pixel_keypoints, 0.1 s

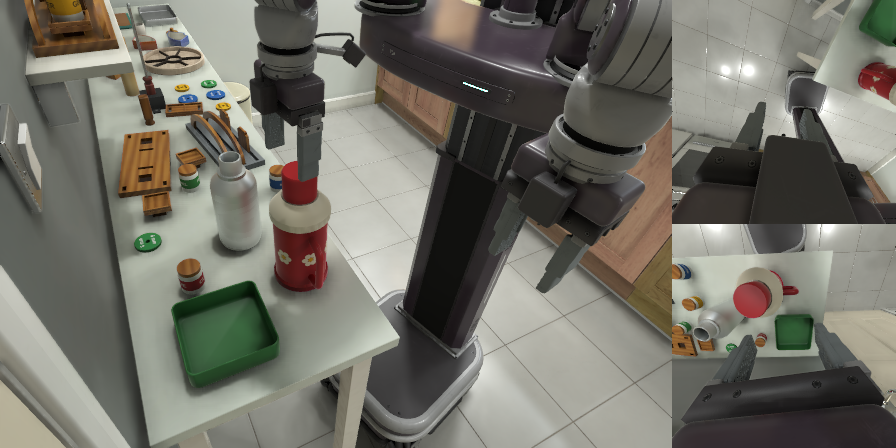R -64 -99 600, -4 74 68, 57 57 -59, 82. L 199 37 446, -9 73 68, -60 -58 55, 50. Base. Camera 1454, 4 -74 -67

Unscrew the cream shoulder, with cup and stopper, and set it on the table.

R451269509443367512468421501 L717418541640517537685585536 B500500500
